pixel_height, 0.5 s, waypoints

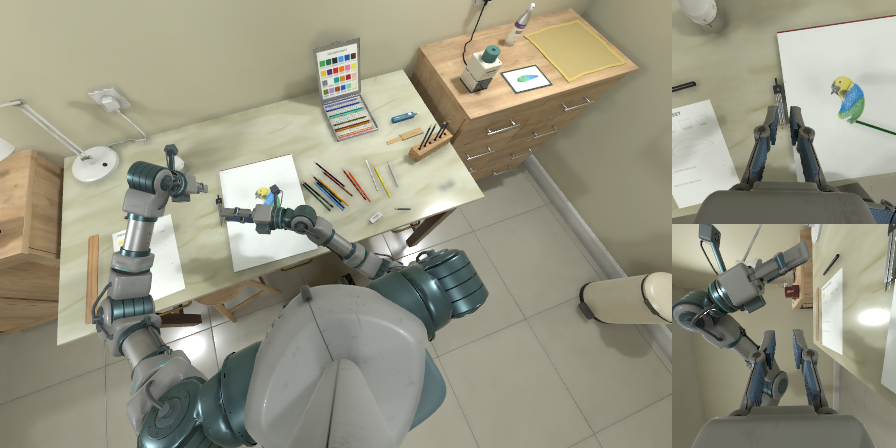R -308 657 282, -100 2 7, 2 100 -1, 22. L -428 689 384, -4 92 39, 99 -1 11, 15. Base. Camera 860, 0 93 36, 100 0 0

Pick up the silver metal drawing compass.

L209189071501478501500 B500500500
